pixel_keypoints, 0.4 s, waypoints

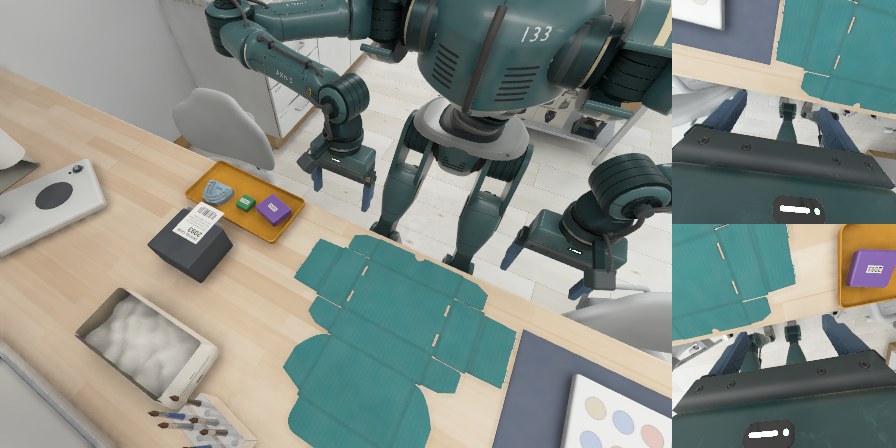R 11 -60 658, -1 63 77, -86 -40 31, 100. L 340 88 540, 0 63 78, -86 -40 32, 98. Base. Camera 646, -5 -55 -83

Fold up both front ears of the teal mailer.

R509436563521503573496486543 L700553602653592571686614609 B500500500
